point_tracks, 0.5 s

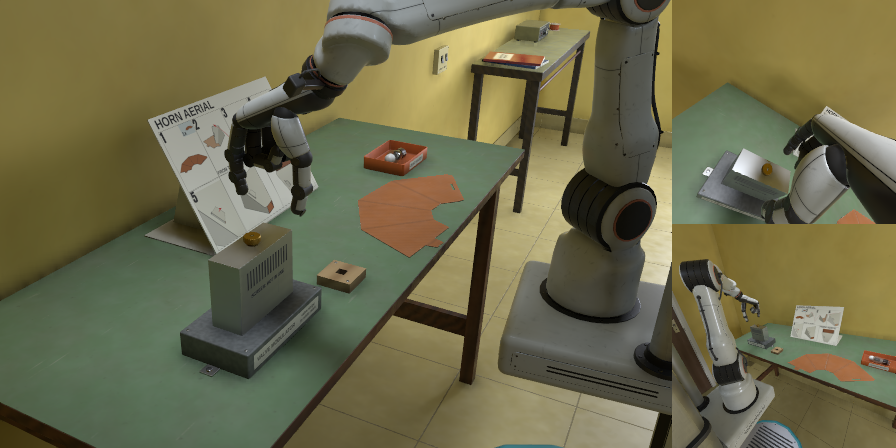R -101 -47 1035, -4 90 44, -81 -28 51, 59, tips 21 11 177, 22 122 178, 9 62 105, -14 57 93, -31 56 84. Camera 667, 2 -90 -43
0: (267.7, 114.8, 0.983)
1: (288.4, 198.7, 1.015)
2: (248.5, 185.1, 1.056)
3: (0.021, 0.011, 0.177)
4: (0.022, 0.122, 0.178)
5: (0.009, 0.062, 0.105)
6: (-0.014, 0.057, 0.093)
7: (-0.031, 0.056, 0.084)

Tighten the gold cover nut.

0: (302.6, 81.6, 0.935)
1: (326.7, 169.4, 0.971)
2: (278.7, 158.9, 1.004)
6: (-0.014, 0.058, 0.093)
7: (-0.030, 0.056, 0.084)
